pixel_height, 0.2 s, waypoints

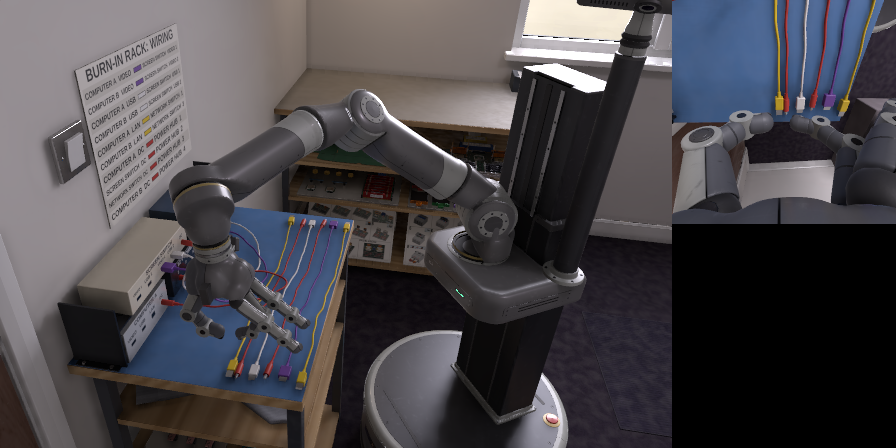R -166 680 715, 10 99 -3, 98 -10 -16, 20, tips 0 -26 158, 30 125 157, 0 17 160, -30 125 157. Base. Camera 756, 1 52 85, 100 -3 0

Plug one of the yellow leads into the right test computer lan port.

R232348049501493500492t500505499i500500500m500497499r500500500 B500500500
